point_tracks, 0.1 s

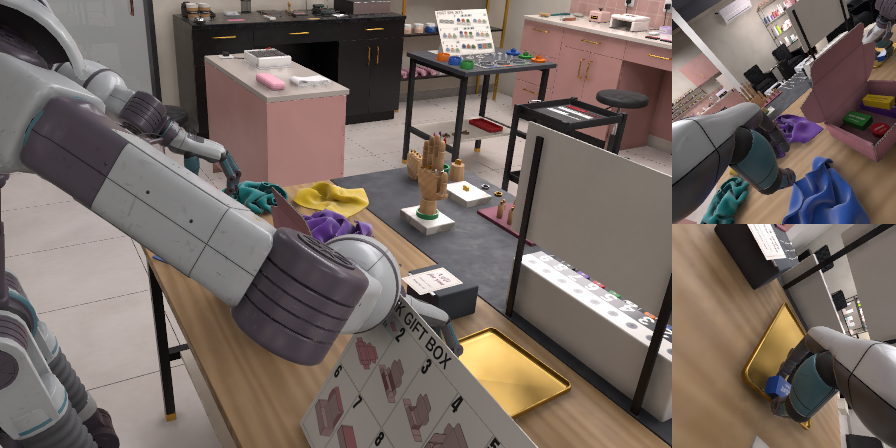R 179 280 1178, 18 98 3, 88 -18 44, 29, tips 21 25 154, 30 72 156, 6 77 155. L -289 -75 1526, 17 87 47, -97 23 -7, 31, tips 21 -32 153, 30 -83 154, 6 -83 154. Base. Camera 794, 3 -90 -44
0: (418.9, 309.7, 1.174)
1: (419.6, 375.9, 1.167)
2: (441.0, 368.5, 1.188)
3: (0.021, 0.025, 0.154)
4: (0.030, 0.072, 0.156)
5: (0.006, 0.077, 0.155)
10: (203.0, 146.8, 1.471)
11: (206.0, 194.7, 1.525)
12: (226.4, 190.0, 1.528)
13: (0.021, -0.032, 0.153)
14: (0.030, -0.083, 0.154)
15: (0.006, -0.083, 0.154)
base: (0.000, 0.000, 0.000)

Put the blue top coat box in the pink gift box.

0: (419.0, 308.8, 1.174)
1: (420.3, 374.9, 1.167)
2: (440.5, 367.9, 1.187)
3: (0.022, 0.025, 0.153)
4: (0.030, 0.073, 0.154)
5: (0.006, 0.071, 0.154)
10: (203.0, 146.7, 1.470)
11: (206.0, 194.6, 1.525)
12: (226.5, 189.9, 1.528)
